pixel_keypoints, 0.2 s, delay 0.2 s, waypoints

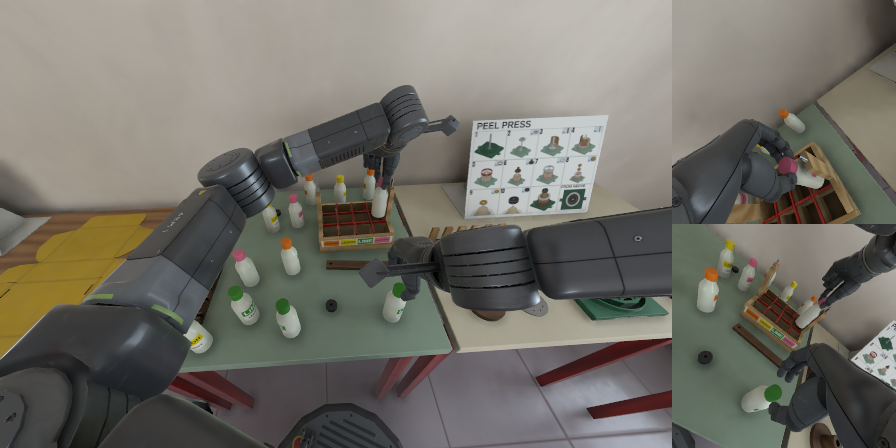R 123 110 423, 2 72 69, -7 -69 72, 36, tips 15 21 124, 24 72 125, 6 73 125, -10 40 66, -21 39 59. L 124 -115 593, 2 73 69, 8 68 -73, 17, tips 15 -29 124, 24 -62 125, 6 -61 126, -10 -43 56, -22 -42 51. Base. Camera 514, -2 -72 -69

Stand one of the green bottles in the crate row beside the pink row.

R578523507568607506560569505t500500500i500500500r500500500l501500500 L552368501546439509544431492t501489497i498506498m500506498r500500500l501501501 B500500500
